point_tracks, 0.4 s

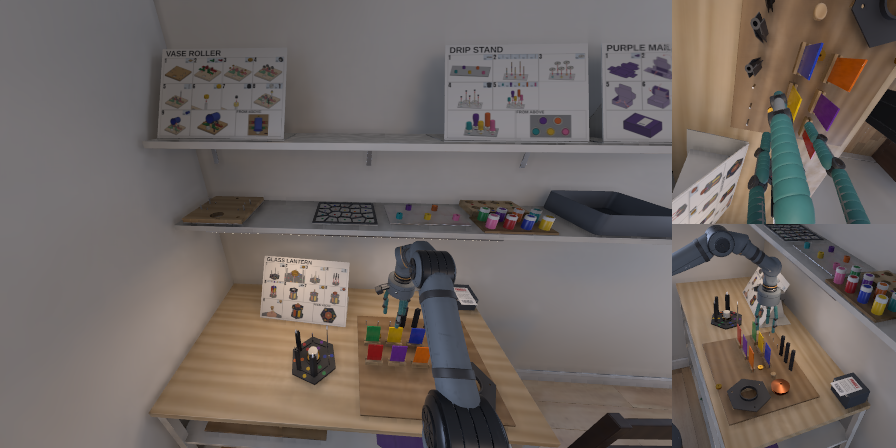R 242 374 914, -1 89 47, 82 27 -50, 70. Base. Camera 918, 0 -88 -47
0: (398.5, 293.1, 0.858)
1: (383.9, 309.6, 0.936)
2: (405.1, 320.3, 0.891)
base: (0.000, 0.000, 0.000)

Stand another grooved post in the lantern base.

0: (400.8, 292.2, 0.863)
1: (386.1, 309.0, 0.941)
2: (407.4, 319.1, 0.897)
